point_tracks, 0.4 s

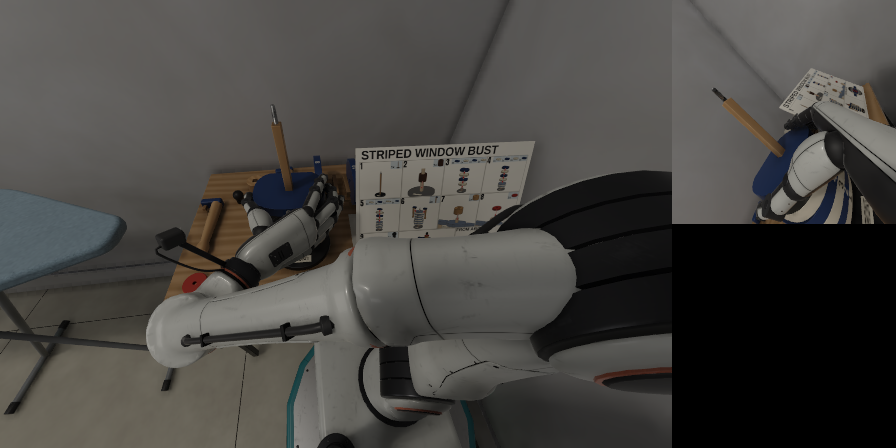R -107 -72 489, -16 -65 74, 98 -20 4, 136, tips 21 -15 174, 31 150 176, 5 157 176, -21 180 160, -48 160 137. Base. Camera 538, 0 -65 -76
0: (285.8, 226.7, 0.400)
1: (250.2, 197.1, 0.486)
2: (321.0, 183.2, 0.492)
3: (0.021, -0.015, 0.174)
4: (0.031, 0.150, 0.176)
5: (0.005, 0.157, 0.176)
6: (-0.021, 0.180, 0.160)
7: (-0.048, 0.160, 0.137)
base: (0.000, 0.000, 0.000)

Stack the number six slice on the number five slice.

0: (287.3, 232.9, 0.415)
1: (253.6, 203.4, 0.502)
2: (320.4, 190.3, 0.508)
3: (0.022, -0.006, 0.176)
4: (0.032, 0.156, 0.173)
5: (0.006, 0.143, 0.179)
